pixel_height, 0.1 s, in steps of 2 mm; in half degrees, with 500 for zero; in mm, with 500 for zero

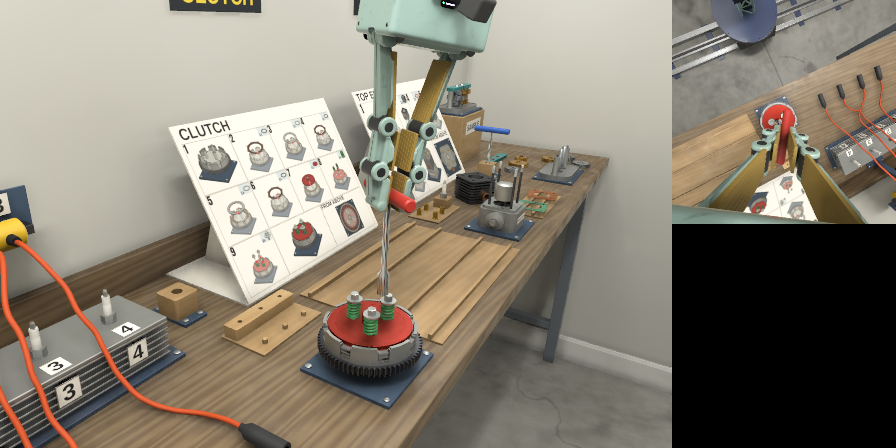R 66 186 591, -14 99 -6, -90 -15 -40, 14. Camera 1250, 1 36 93, 100 -2 0

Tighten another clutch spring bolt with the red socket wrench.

R387189532500463500486
